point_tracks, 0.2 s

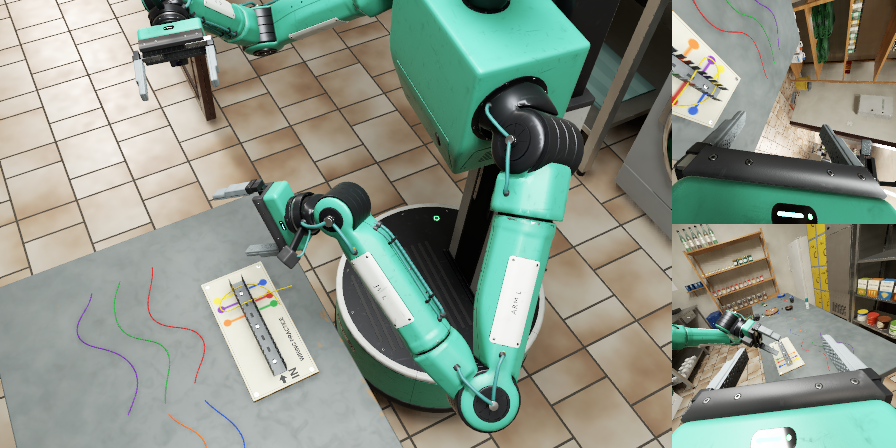R -266 -236 1169, 21 88 -43, -98 21 -5, 110. L -166 -2 1170, -85 10 52, -39 -79 -48, 110. Camera 1892, 1 -60 -80
0: (170.5, 30.4, 1.220)
1: (215.9, 76.6, 1.172)
2: (140.1, 91.6, 1.165)
10: (294.8, 214.6, 1.107)
11: (219.1, 191.0, 1.138)
12: (253.9, 251.3, 1.201)

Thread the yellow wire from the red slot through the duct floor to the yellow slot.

0: (170.5, 30.4, 1.220)
1: (215.9, 76.6, 1.172)
2: (140.0, 91.6, 1.165)
10: (297.8, 213.5, 1.120)
11: (231.5, 199.9, 1.185)
12: (268.4, 264.5, 1.207)
